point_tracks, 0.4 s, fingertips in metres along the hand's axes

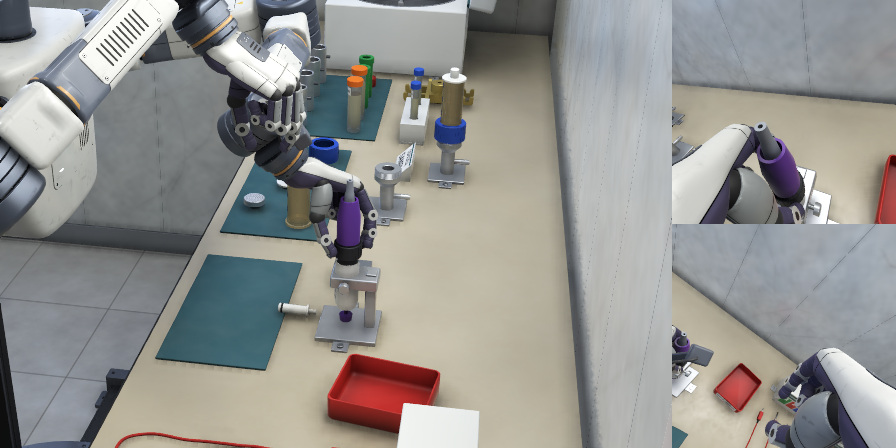R -82 -100 1284, -2 88 47, 99 9 -12, 15, tips 15 26 124, 15 68 125, 6 44 74, -10 40 66, -22 39 59. L 17 28 1539, 20 97 13, -85 24 -48, 40, tips 14 -19 124, 24 -74 125, 6 -74 125, -10 -43 56, -22 -42 51. Camera 897, 2 -88 -47
0: (266.0, 43.7, 1.227)
1: (252.4, 138.7, 1.286)
2: (281.2, 141.0, 1.282)
3 thumb: (0.015, 0.026, 0.124)
4 index: (0.015, 0.068, 0.125)
5 middle: (0.006, 0.044, 0.074)
6 ring: (-0.010, 0.040, 0.066)
7 little: (-0.022, 0.039, 0.059)
10: (330.5, 160.7, 1.523)
11: (329.1, 247.8, 1.525)
12: (364.3, 237.6, 1.553)
13 thumb: (0.014, -0.019, 0.124)
14 index: (0.024, -0.074, 0.125)
15 middle: (0.006, -0.074, 0.125)
16 ring: (-0.010, -0.043, 0.056)
17 little: (-0.022, -0.042, 0.051)

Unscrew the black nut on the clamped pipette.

0: (266.0, 43.3, 1.228)
1: (252.4, 138.3, 1.287)
2: (281.3, 140.7, 1.282)
6 ring: (-0.010, 0.040, 0.067)
7 little: (-0.021, 0.039, 0.059)
10: (358.1, 159.9, 1.530)
11: (325.0, 239.5, 1.547)
12: (370.2, 246.3, 1.533)
13 thumb: (0.014, -0.016, 0.124)
14 index: (0.024, -0.077, 0.125)
15 middle: (0.006, -0.077, 0.125)
16 ring: (-0.010, -0.041, 0.063)
17 little: (-0.022, -0.040, 0.057)
